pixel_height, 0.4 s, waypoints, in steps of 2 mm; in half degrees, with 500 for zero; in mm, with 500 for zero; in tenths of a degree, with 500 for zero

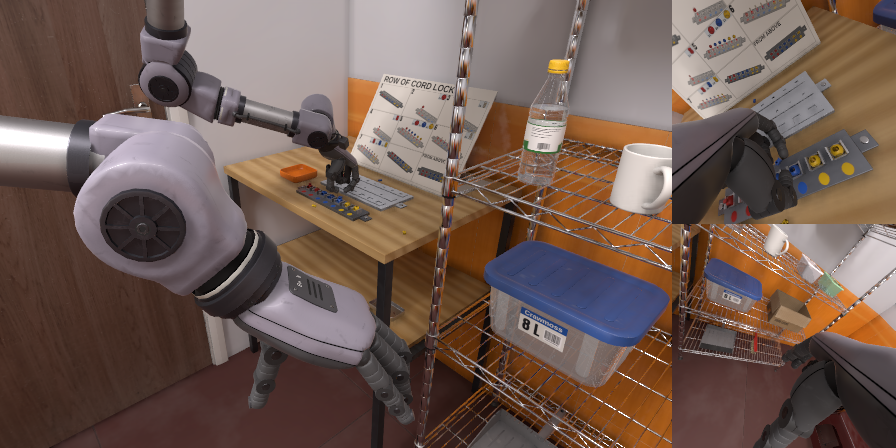R -12 303 277, 0 100 0, 98 0 17, 96, tips 15 -12 123, 26 105 124, 5 106 125, -16 106 122, -40 102 103. L 5 435 1028, -15 98 -12, -65 -18 -74, 7, tips 15 -31 108, 22 -62 110, 5 -44 74, -11 -40 66, -27 -38 59. Base. Camera 1273, 0 45 89, 100 1 0

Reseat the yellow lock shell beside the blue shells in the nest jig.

R325385484t500500500i500500500r500500500 L341191421503500496503t500502500i500498499m500500500r500500499l500500500 B500500500
